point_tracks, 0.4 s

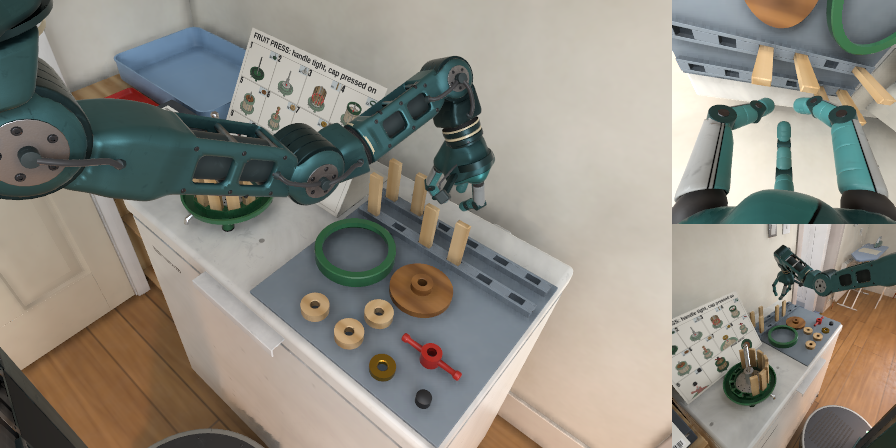R 224 -53 926, 10 50 86, -51 -72 48, 27, tips 0 -22 153, 19 11 153, -19 11 153. Base. Camera 789, 1 -71 -71
0: (464.0, 154.5, 0.823)
1: (463.8, 203.6, 0.915)
2: (448.0, 185.9, 0.938)
3: (0.000, -0.022, 0.153)
4: (0.019, 0.011, 0.153)
5: (-0.019, 0.011, 0.153)
base: (0.000, 0.000, 0.000)

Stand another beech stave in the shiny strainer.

0: (477.7, 167.1, 0.826)
1: (478.4, 221.3, 0.906)
2: (456.5, 208.6, 0.928)
